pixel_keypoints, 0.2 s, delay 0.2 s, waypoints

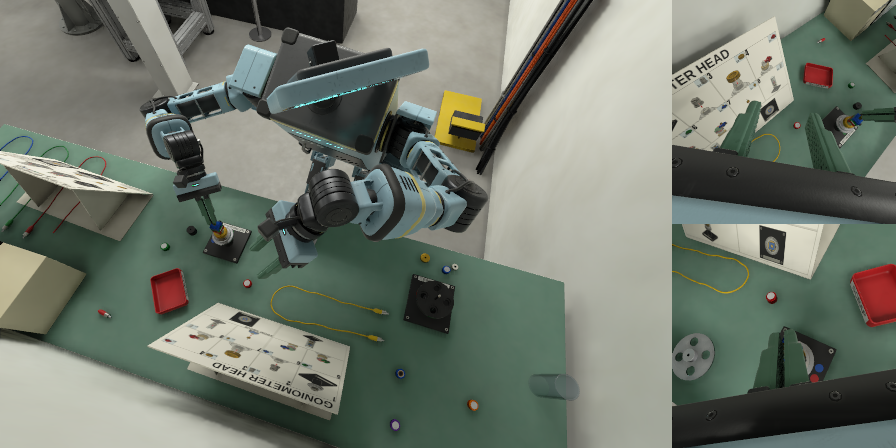R -355 -14 895, 22 91 36, -94 30 -18, 4. L -145 69 608, -68 53 51, -35 -84 40, 48. Base. Camera 986, 3 -43 -90

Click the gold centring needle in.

R358431495383488500366495495 L462505500419530501428577501 B500500500
